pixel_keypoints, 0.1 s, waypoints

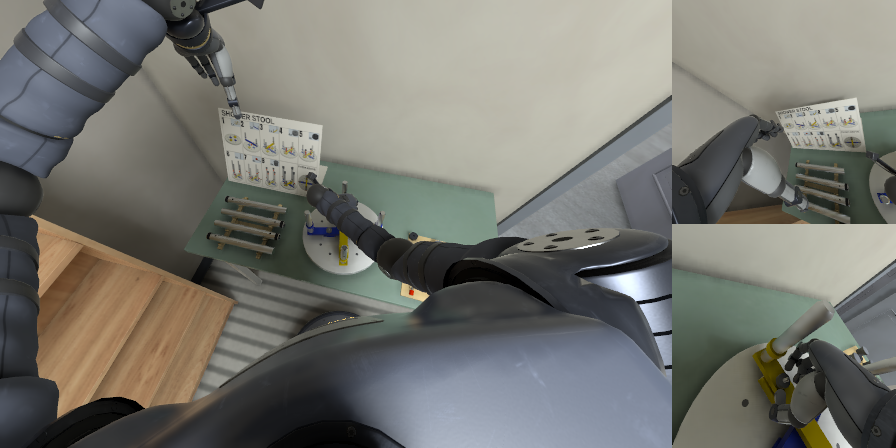R 33 -48 885, 0 47 88, 90 -39 21, 18, tips 17 23 107, 18 70 108, 6 43 70, -10 41 61, -22 40 55. L -211 -263 457, 0 47 88, 34 83 -44, 96, tips 15 12 123, 21 -106 124, 4 -106 125, -13 -107 122, -28 -104 102. Base. Head -20 62. Camera 819, 0 -47 -88

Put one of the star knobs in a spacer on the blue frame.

R508451488502482488513475491t500500500i500500500m500500503r500500502l500500501 L365195498 B500500501 E501500
